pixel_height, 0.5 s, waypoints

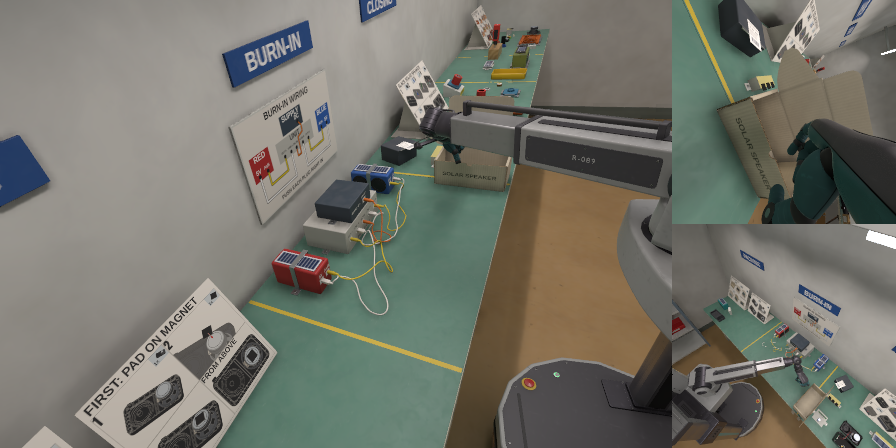R 347 626 1183, 47 88 -11, 29 -4 96, 24, tips 17 18 106, 17 77 105, 6 37 87, -8 32 78, -18 32 70. Base. Camera 785, -9 58 81, 99 15 0

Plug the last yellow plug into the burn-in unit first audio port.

R470154143493497491499t500501500i500499500m500500500r500500500l500500500 B500500500
